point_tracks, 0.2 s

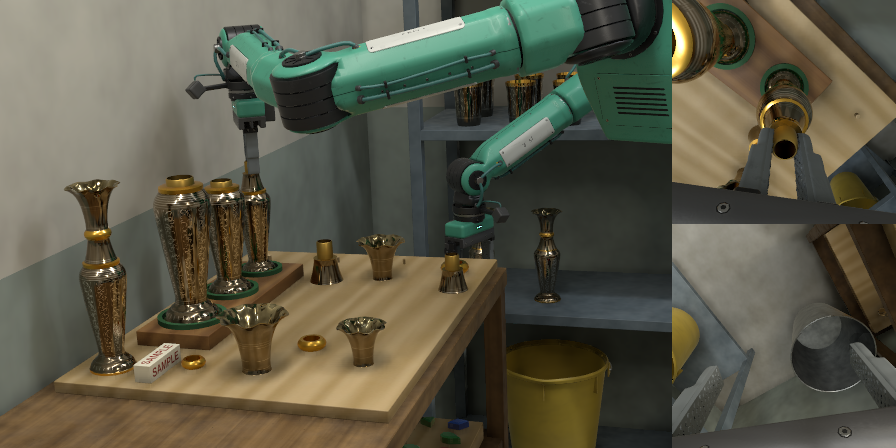R 280 106 2208, 6 97 24, -67 21 -71, 110. L -147 -103 1874, 6 97 24, -18 -23 96, 19. Base. Camera 1394, -6 -97 -24
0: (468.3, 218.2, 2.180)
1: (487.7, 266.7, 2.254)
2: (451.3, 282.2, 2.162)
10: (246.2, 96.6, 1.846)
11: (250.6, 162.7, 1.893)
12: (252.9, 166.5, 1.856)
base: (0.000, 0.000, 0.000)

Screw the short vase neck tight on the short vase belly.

0: (467.8, 218.5, 2.180)
1: (487.4, 266.9, 2.255)
2: (450.9, 282.5, 2.163)
10: (246.3, 102.9, 1.849)
11: (251.3, 169.7, 1.887)
12: (252.1, 171.7, 1.867)
